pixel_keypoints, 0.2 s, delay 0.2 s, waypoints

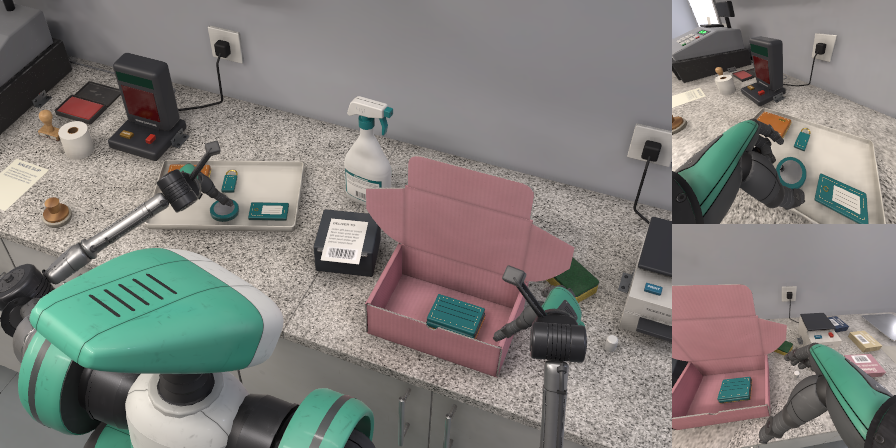R 301 145 1328, -33 27 91, 76 -49 42, 96, tips 15 -12 123, 21 106 124, 4 106 125, -13 107 122, -28 104 102. L -254 -71 1770, 49 30 81, 62 54 -57, 50, tips 15 -2 125, 15 -92 125, 6 -43 74, -10 -40 66, -21 -39 59. Base. Camera 1295, -5 -69 -72

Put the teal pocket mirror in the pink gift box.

R730613499 L341421506387464505367436507t500500500i500500500m500500499r500500499l500500500 B500500500
